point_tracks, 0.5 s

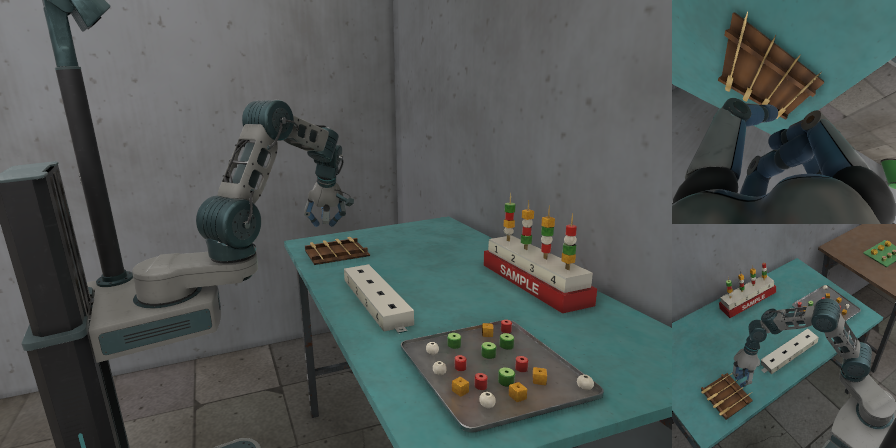R -39 -7 1516, -6 77 64, -99 1 -10, 29, tips 0 -24 157, -13 0 134, 0 24 158, 23 0 98. Base. Camera 574, -6 -95 -29
0: (324.9, 191.8, 1.440)
1: (330.7, 220.9, 1.519)
2: (315.9, 221.1, 1.514)
3: (0.000, -0.024, 0.157)
4: (-0.013, 0.000, 0.134)
5: (0.000, 0.024, 0.158)
6: (0.023, 0.000, 0.098)
base: (0.000, 0.000, 0.000)

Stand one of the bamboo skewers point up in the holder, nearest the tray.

0: (326.8, 204.8, 1.535)
1: (331.7, 229.0, 1.623)
2: (318.3, 230.9, 1.612)
4: (-0.015, 0.000, 0.132)
5: (0.000, 0.025, 0.158)
